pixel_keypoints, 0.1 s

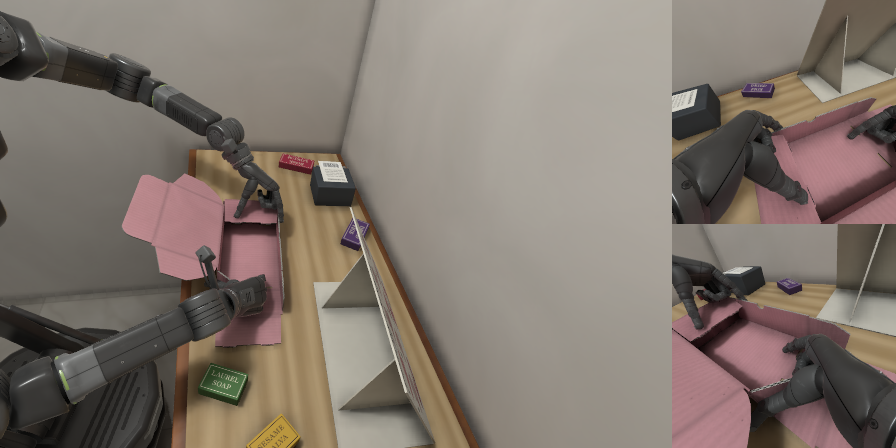R -224 143 841, -46 9 89, 88 -13 46, 77, tips 35 -19 114, 23 102 125, 6 44 74, -10 41 66, -20 39 59. L -195 -21 946, -13 97 18, -97 -9 -22, 69, tips 16 13 123, 17 -99 125, 6 -43 75, -10 -40 66, -21 -39 60. Base. Camera 716, 19 -74 -65

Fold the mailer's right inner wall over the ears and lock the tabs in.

R415601518383601516418591510t500505501i494499500m500500500r501499500l500500501 L420423496408491518437488513t499499500i499505501m500500500r500501500l501500500 B500500500
